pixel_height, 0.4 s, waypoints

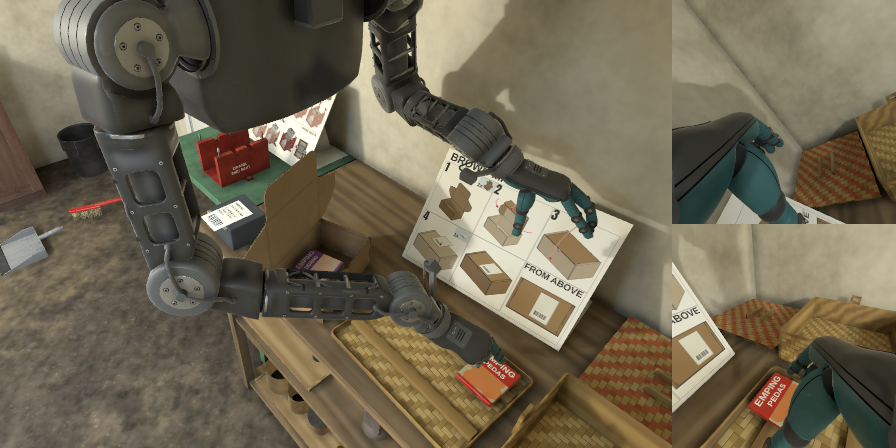R 269 744 525, 31 87 39, 79 -1 -62, 68, tips 15 -10 124, 15 103 125, 7 43 74, -10 40 66. L 388 530 618, 34 93 -16, -82 37 43, 96, tips 15 12 123, 21 -106 124, 4 -106 125, -13 -107 122. Base. Camera 832, 0 64 77, 100 0 0

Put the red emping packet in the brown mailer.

R495361080500527500500t500500500i500500500m500500500r500500500 L550230302t500500500i500500500m500500500r500500500 B500500500
